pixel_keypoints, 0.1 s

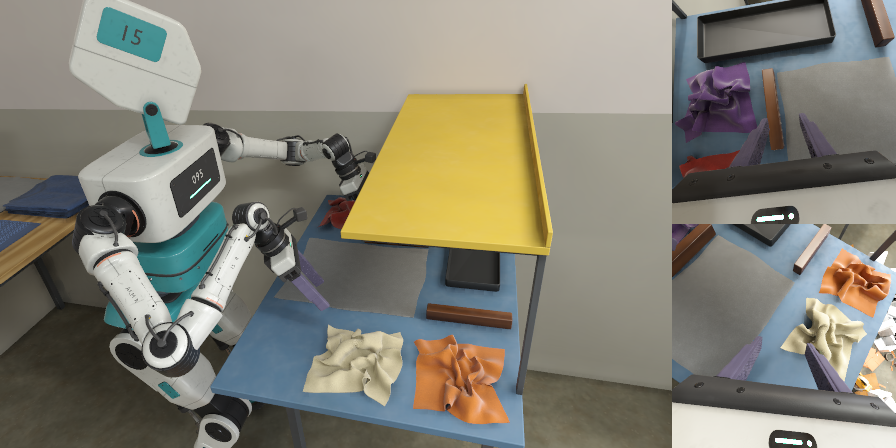R -38 161 1130, 54 68 50, 16 50 -85, 80. L 126 -9 1432, 50 80 35, -27 52 -81, 57. Base. Camera 841, -9 -85 -52

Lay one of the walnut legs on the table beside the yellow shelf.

R453552500 L529448511545506512549486511 B500500500
